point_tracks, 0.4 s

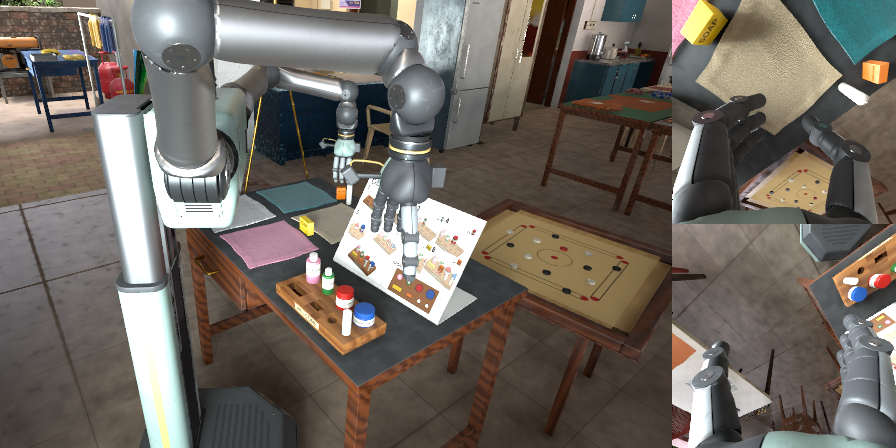R 99 33 717, -4 89 45, -11 -45 89, 126, tips 0 -75 145, 23 74 147, 0 74 147, -23 74 147. L 30 -178 1681, -4 90 44, 23 -42 88, 42, tips 0 31 145, 23 -29 147, 0 -29 147, -23 -29 146. Base. Camera 1565, 4 -89 -45
0: (405.6, 172.5, 0.663)
1: (408.5, 268.3, 0.652)
2: (387.4, 222.9, 0.781)
3: (0.000, -0.075, 0.145)
4: (0.023, 0.074, 0.147)
5: (0.000, 0.074, 0.147)
6: (-0.023, 0.074, 0.147)
10: (344.6, 144.1, 1.628)
11: (344.8, 172.6, 1.708)
12: (341.3, 178.1, 1.653)
13: (0.000, 0.031, 0.145)
14: (0.023, -0.029, 0.147)
15: (0.000, -0.029, 0.147)
16: (-0.023, -0.029, 0.146)
base: (0.000, 0.000, 0.000)

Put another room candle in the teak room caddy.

0: (405.7, 172.5, 0.662)
1: (408.6, 268.4, 0.651)
2: (387.4, 222.9, 0.781)
10: (348.9, 140.6, 1.701)
11: (348.3, 167.9, 1.783)
12: (346.2, 173.3, 1.728)
